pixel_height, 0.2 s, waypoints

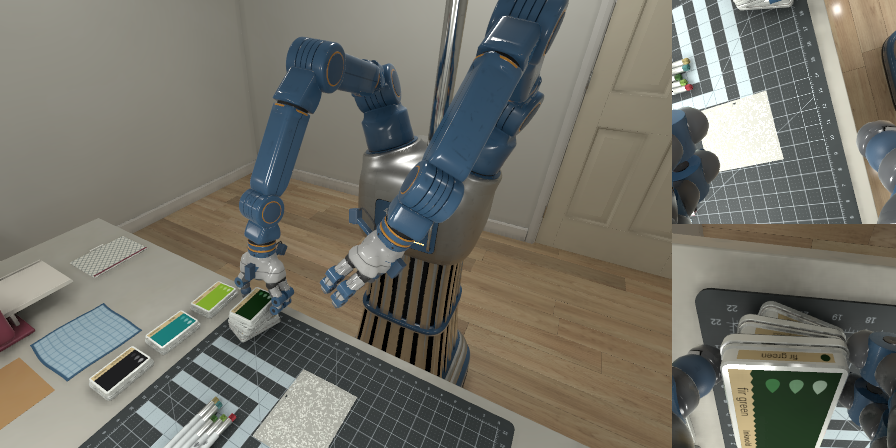R -168 584 630, -7 99 -16, 88 -1 -48, 66, tips 0 -45 116, 15 44 117, -15 43 117. L 33 432 505, -47 87 12, 66 25 71, 84, tips 0 54 116, 15 -52 118, -15 -52 118. Camera 638, 0 53 85, 100 0 0

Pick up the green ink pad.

R261296055500500500481t500521494i500482496m500483496 L354281207500500500501t500500500i500500500m500500500
